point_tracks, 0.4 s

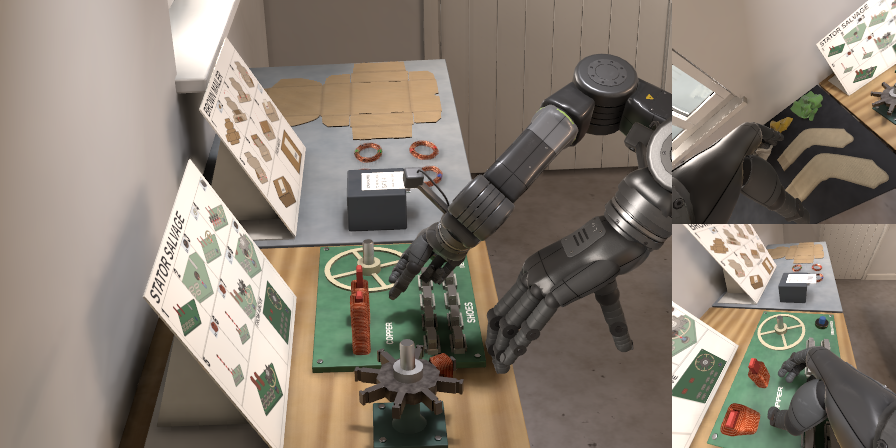R 95 94 1663, -57 77 29, 15 -24 96, 44, tips 15 17 124, 24 77 125, 6 76 125, -10 40 66, -21 39 59. L 213 113 1029, 6 89 45, 100 -6 -1, 96, tips 15 12 123, 21 -106 124, 4 -106 125, -13 -107 122, -28 -104 102. Base. Camera 939, -5 -89 -45
0: (443.8, 223.6, 1.629)
1: (394.9, 290.6, 1.632)
2: (399.0, 278.0, 1.694)
3: (0.015, 0.017, 0.124)
4: (0.024, 0.077, 0.125)
5: (0.006, 0.076, 0.125)
6: (-0.010, 0.040, 0.066)
7: (-0.021, 0.039, 0.059)
10: (565.0, 230.4, 0.974)
11: (621.9, 339.2, 1.028)
12: (499.2, 346.4, 1.029)
13: (0.015, 0.012, 0.123)
14: (0.021, -0.106, 0.124)
15: (0.004, -0.106, 0.125)
16: (-0.013, -0.107, 0.122)
17: (-0.028, -0.104, 0.102)
base: (0.000, 0.000, 0.000)

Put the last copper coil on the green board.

0: (498.9, 261.2, 1.592)
1: (427.5, 304.0, 1.572)
2: (436.1, 312.3, 1.632)
10: (566.1, 229.7, 0.974)
11: (622.7, 338.6, 1.028)
12: (500.0, 345.7, 1.029)
